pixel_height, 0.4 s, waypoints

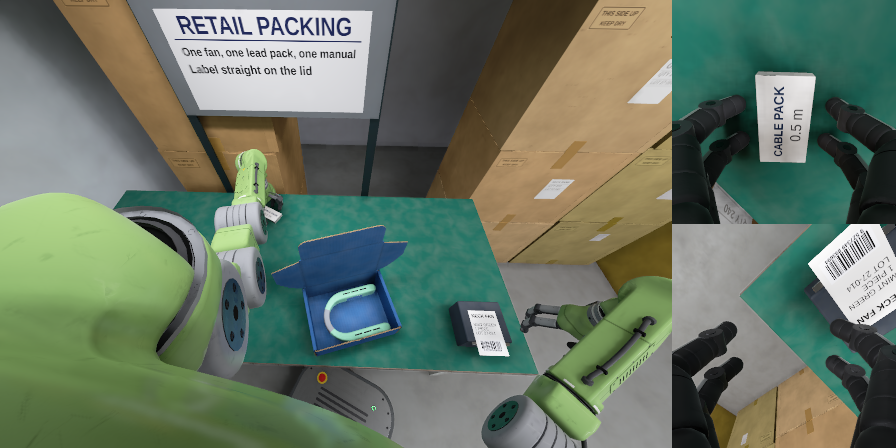R 515 643 123, 0 100 0, -75 0 66, 79, tips 18 -48 147, 18 47 147, -18 47 147, -18 -48 147. L -266 775 606, 0 100 0, -50 0 -86, 68, tips 18 43 147, 18 -41 147, -18 -41 147, -18 41 147. Base. Camera 792, 0 81 58, 100 0 0

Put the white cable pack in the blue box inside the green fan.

R548336149500500500501t500500500m500500500r500500500 L269212015501500500487t500492500i500508500m500508500r500494500 B500500500
